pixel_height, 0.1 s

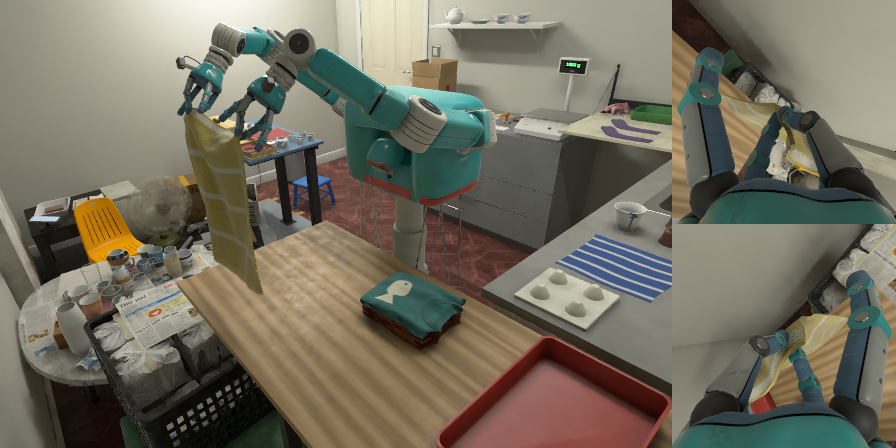R -384 225 1091, -47 70 -54, 63 69 35, 0, tips 0 -1 124, 76 0 121, 0 7 125, -75 0 122. L -220 235 894, -66 68 -32, -43 -69 -58, 0, tips 0 1 123, 75 0 122, 0 -7 125, -76 0 122. Base. Camera 760, -3 46 89, 100 7 0

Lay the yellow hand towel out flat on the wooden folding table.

R187112531501500500500t500529475i500500500m500460459r500500500 L236134520501500499500t500472476i500500500m500541460r500500500 B500500500
